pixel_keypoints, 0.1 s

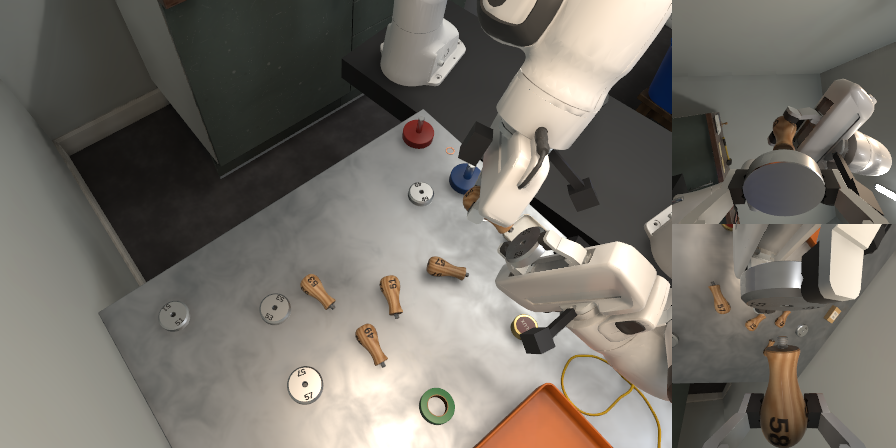R 173 -28 585, -35 71 61, -28 54 -79, 33. L 239 28 599, -76 -63 -15, 36 -21 -91, 57. Camera 796, 0 -48 -88

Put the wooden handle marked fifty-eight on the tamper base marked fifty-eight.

R710355505651471483650485526 L755619500711524508671538492
